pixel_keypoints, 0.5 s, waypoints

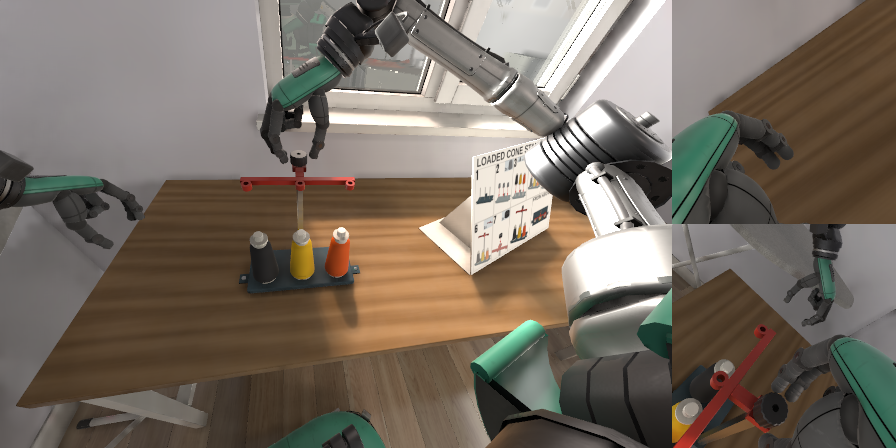R -64 -123 382, -10 71 70, -96 13 -26, 36, tips 15 21 125, 24 73 126, 6 72 125, -10 41 63, -21 39 58. L -405 6 420, 13 72 69, -3 69 -72, 58, tips 15 -10 125, 24 -83 126, 6 -83 126, -10 -40 66, -22 -40 59. Base. Head -28 34. Camera 475, 9 -71 -69

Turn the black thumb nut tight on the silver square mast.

R460267499471382531451404462t500500500i500500500m500500500r500499503l500500500 L221418498267527493300481503t500501500i500500500m500500500r500500500l500500500 B500500500
